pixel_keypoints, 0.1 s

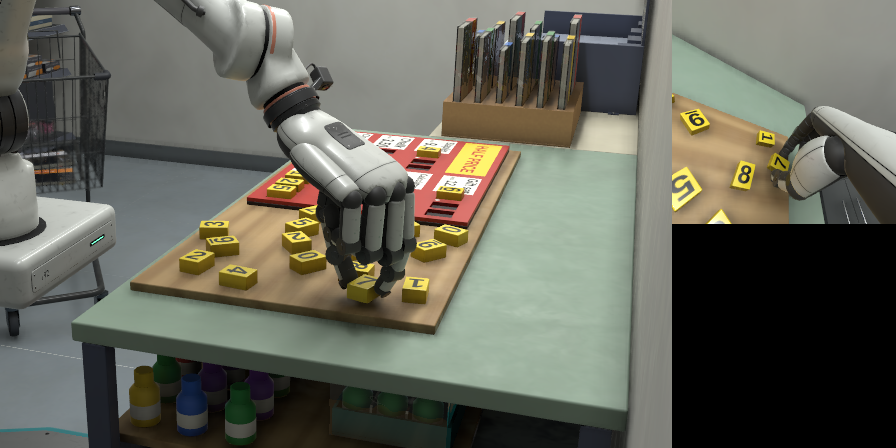R 33 59 1107, 1 95 31, 83 16 -53, 10, tips 21 44 176, 22 90 178, 9 61 101, -14 57 90, -30 56 81. Base. Camera 1319, 2 -95 -33

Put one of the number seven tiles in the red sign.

R528401496521552494536557499t500507499i500494499m500500495r500500497l501501497 B500500500
